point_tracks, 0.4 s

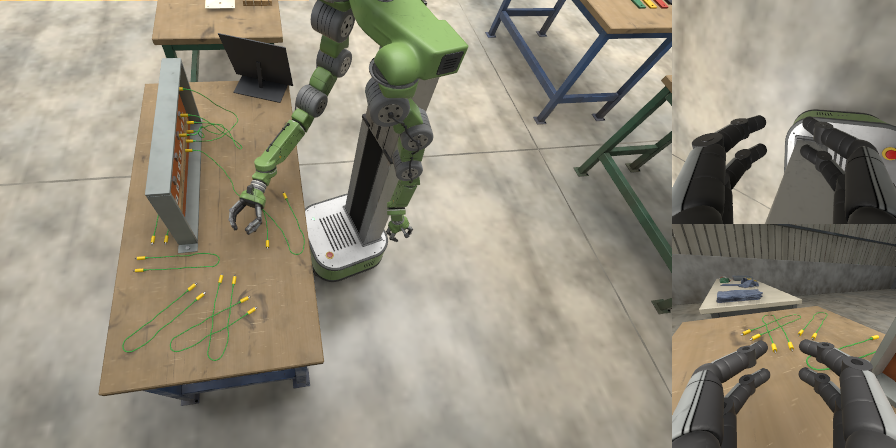R -340 13 1303, -29 91 -28, -95 -30 2, 34, tips 18 -25 146, 18 25 147, -18 25 147, -18 -25 147. L 315 53 1777, 22 48 85, -90 43 -1, 40, tips 18 28 147, 18 -28 147, -18 -28 147, -18 28 147. Base. Camera 2112, 8 -49 -87
0: (252.6, 196.8, 1.337)
1: (247.9, 228.8, 1.302)
2: (233.7, 224.3, 1.304)
3: (0.018, -0.025, 0.146)
4: (0.018, 0.025, 0.147)
5: (-0.018, 0.025, 0.147)
6: (-0.018, -0.025, 0.147)
10: (397.3, 221.9, 1.675)
11: (393.5, 236.3, 1.777)
12: (404.5, 231.0, 1.778)
13: (0.018, 0.028, 0.147)
14: (0.018, -0.028, 0.147)
15: (-0.018, -0.028, 0.147)
16: (-0.018, 0.028, 0.147)
base: (0.000, 0.000, 0.000)

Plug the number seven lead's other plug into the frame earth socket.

0: (262.1, 199.6, 1.357)
1: (270.3, 230.7, 1.336)
2: (255.4, 231.3, 1.330)
5: (-0.018, 0.026, 0.147)
14: (0.018, -0.028, 0.146)
15: (-0.018, -0.028, 0.146)
16: (-0.018, 0.028, 0.146)
